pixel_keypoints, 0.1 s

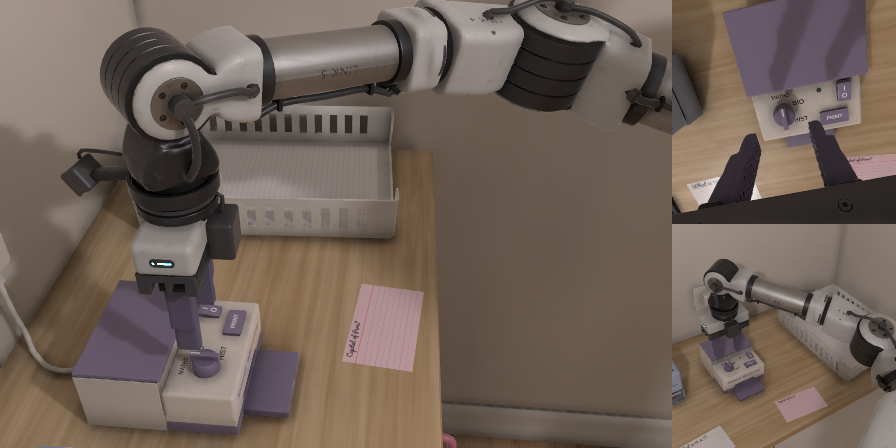R -125 80 619, 0 80 61, 7 -60 79, 46. Camera 567, 0 -80 -60

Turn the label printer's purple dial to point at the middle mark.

R350508531359696533372630520
